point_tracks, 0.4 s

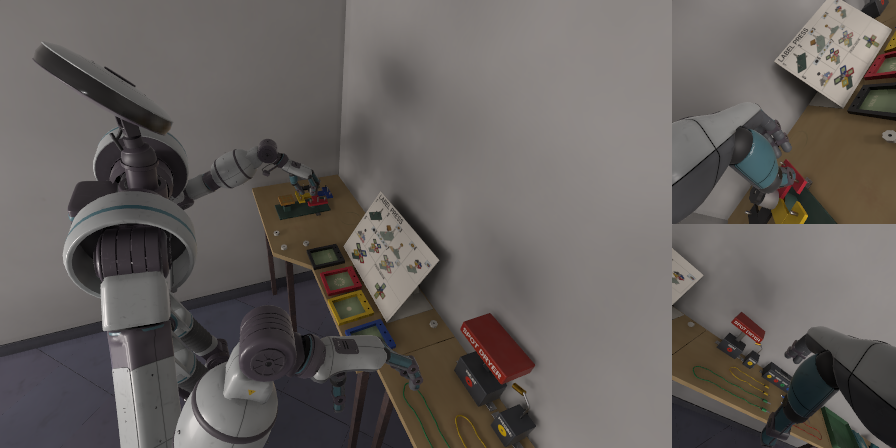R 71 307 635, 31 83 47, 93 -36 2, 119, tips 21 -14 152, 30 130 154, 6 130 155. L -130 -151 1552, 19 66 73, -98 7 20, 27, tips 22 -34 153, 33 -81 155, 9 -82 154. Base. Camera 1019, 3 -78 -62
0: (354.5, 346.0, 0.579)
1: (338.1, 402.6, 0.634)
2: (407.6, 374.5, 0.637)
3: (0.021, -0.014, 0.152)
4: (0.030, 0.130, 0.154)
5: (0.006, 0.130, 0.155)
10: (299.2, 169.4, 1.465)
11: (301.3, 190.2, 1.557)
12: (311.3, 189.4, 1.547)
13: (0.022, -0.034, 0.153)
14: (0.033, -0.081, 0.155)
15: (0.009, -0.082, 0.154)
base: (0.000, 0.000, 0.000)

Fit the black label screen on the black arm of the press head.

10: (298.0, 176.0, 1.432)
11: (301.4, 197.4, 1.522)
12: (311.4, 194.0, 1.521)
13: (0.022, -0.034, 0.154)
14: (0.033, -0.082, 0.155)
15: (0.009, -0.082, 0.155)
